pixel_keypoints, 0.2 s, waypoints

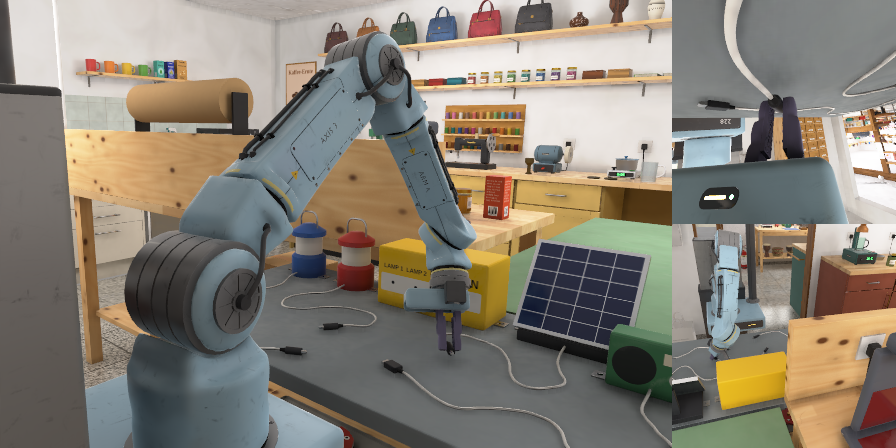R 193 196 849, -3 93 -36, 100 3 0, 11. Base. Camera 379, 2 -98 -18

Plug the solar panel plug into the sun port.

R607558502610662500622662504
